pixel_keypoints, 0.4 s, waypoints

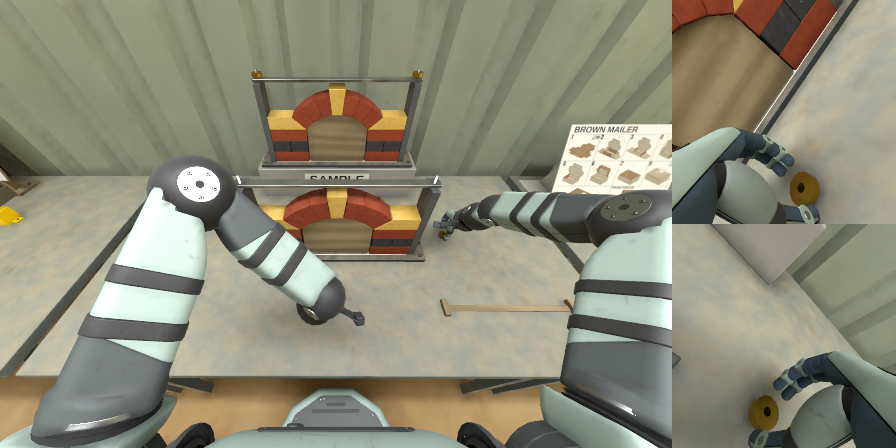R 366 27 752, 1 67 74, 23 -72 65, 41, tips 13 13 104, 20 67 106, 6 66 105, -8 34 55. L -13 193 603, 0 67 75, -12 74 -66, 41, tips 13 -13 105, 20 -67 106, 5 -66 105, -8 -34 55. Base. Head 0 48. Camera 604, 0 -67 -74

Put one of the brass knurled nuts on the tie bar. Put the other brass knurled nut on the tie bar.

R619475515606522519605506507t500507500i500492500m500492500r500500501 L494576519493621524496596509t500493500i500506500m500506500r500500501 B500500500
